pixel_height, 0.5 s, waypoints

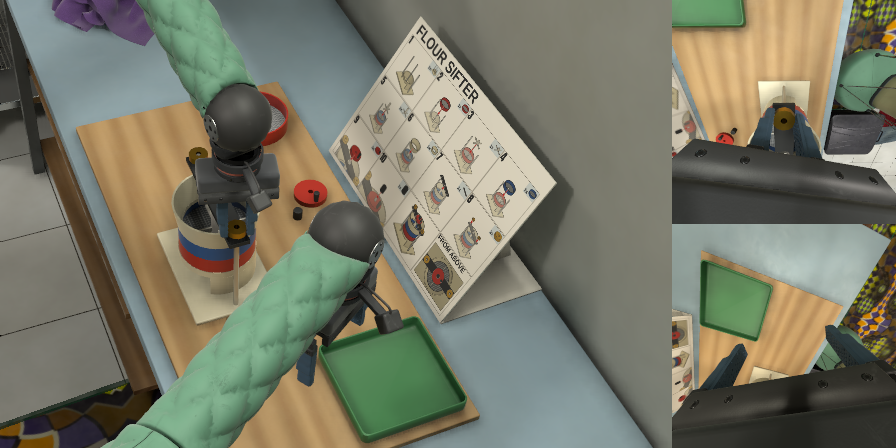R 81 1153 852, -1 100 0, -55 0 -84, 110. L -55 1170 1068, 0 100 0, -98 0 -18, 27. Base. Camera 1369, 6 73 68, 100 -7 0

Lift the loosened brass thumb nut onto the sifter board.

R330344217 L248213221500532500473 B500500500
